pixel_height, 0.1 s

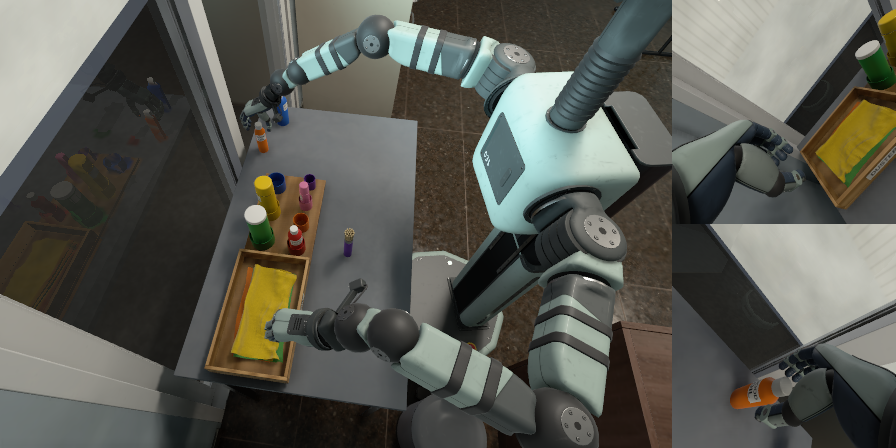R -234 876 853, 0 100 1, -99 0 14, 54, tips 12 6 105, 18 72 105, 3 72 105, -10 73 102. L -76 714 180, -14 99 4, 97 14 -19, 24, tips 12 -21 104, 17 -58 105, 3 -58 105, -10 -58 102. Base. Camera 971, 1 87 50, 100 -1 0

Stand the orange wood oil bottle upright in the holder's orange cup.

R258130081500500500498t500501500i500499500m500499500r500498500 L290328257500500500501t501501501i500499500m500499501r500501500 B500500500
